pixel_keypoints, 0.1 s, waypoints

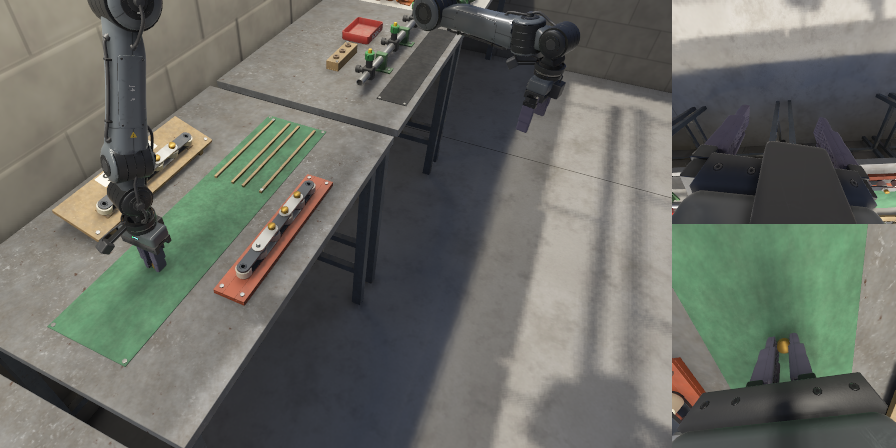R -416 89 1110, -2 71 71, -90 -32 28, 18. L 510 -276 1254, -2 71 71, -65 53 -54, 94. Base. Camera 1726, 2 -71 -71

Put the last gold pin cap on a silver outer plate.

R323486486339545489332541485 L708278499 B500500500
